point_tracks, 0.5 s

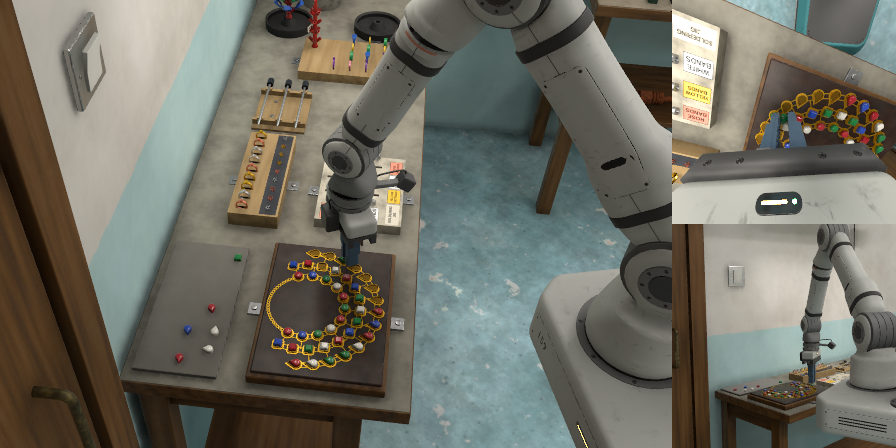R 23 50 1280, 0 72 70, 31 67 -68, 11. Base. Camera 995, 3 -71 -70
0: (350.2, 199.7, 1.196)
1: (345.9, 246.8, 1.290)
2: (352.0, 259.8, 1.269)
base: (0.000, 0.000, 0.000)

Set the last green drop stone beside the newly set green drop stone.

0: (357.4, 203.4, 1.199)
1: (354.7, 252.2, 1.290)
2: (357.0, 261.0, 1.276)
